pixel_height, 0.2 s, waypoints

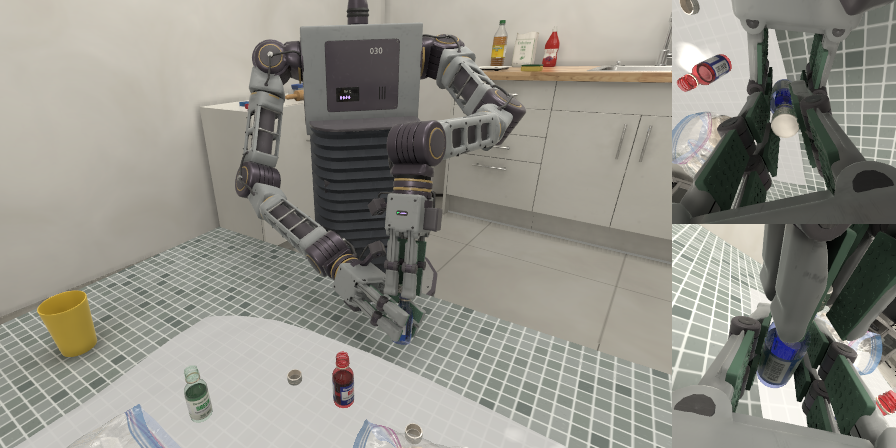R 98 411 515, 56 12 -82, -76 -32 -56, 30. L 101 355 539, -11 93 -36, 47 37 80, 22. Camera 488, -1 41 91, 100 3 0

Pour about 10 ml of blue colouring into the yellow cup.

R401321076502501500490 L404282133506459515490
